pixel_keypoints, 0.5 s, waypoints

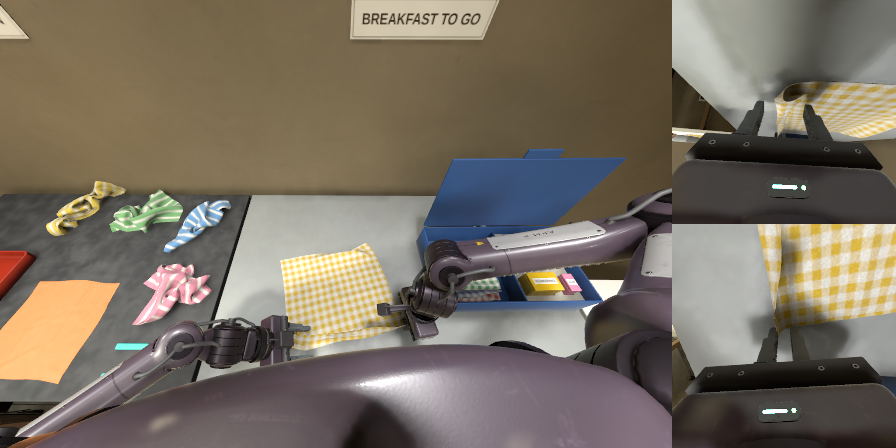R 188 262 604, 0 59 81, -17 -80 58, 18. L -76 305 577, 66 34 67, -17 -80 58, 56. Base. Head -8 54. Camera 669, 0 -59 -81

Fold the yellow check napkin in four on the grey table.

R581633496570662497565640497 L437681493475656495479705495 E500499
